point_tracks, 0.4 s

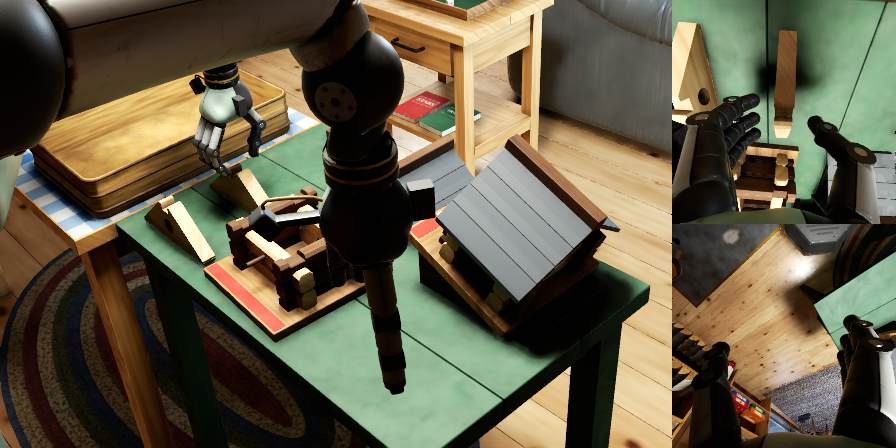R 36 83 790, 10 82 57, -16 -55 82, 126, tips 0 -75 145, 23 74 147, 0 74 147, -23 74 147. L -179 -120 1569, 9 82 56, 78 -41 48, 56, tips 0 37 145, 23 -36 147, 0 -36 147, -23 -35 147. Base. Camera 1680, -10 -82 -57
0: (364.1, 204.8, 0.722)
1: (392.5, 371.3, 0.730)
2: (360.0, 267.4, 0.850)
3: (0.000, -0.075, 0.145)
4: (0.023, 0.074, 0.147)
5: (0.000, 0.074, 0.147)
6: (-0.023, 0.074, 0.147)
10: (224.1, 95.1, 1.501)
11: (252.2, 147.9, 1.587)
12: (217.0, 163.8, 1.551)
13: (0.000, 0.037, 0.145)
14: (0.023, -0.036, 0.147)
15: (0.000, -0.036, 0.147)
16: (-0.023, -0.035, 0.147)
base: (0.000, 0.000, 0.000)

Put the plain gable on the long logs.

0: (364.0, 204.6, 0.722)
1: (392.3, 371.1, 0.730)
2: (359.9, 267.2, 0.850)
10: (224.3, 95.6, 1.499)
11: (252.6, 148.4, 1.585)
12: (217.1, 164.5, 1.549)
13: (0.000, 0.038, 0.145)
16: (-0.023, -0.036, 0.147)
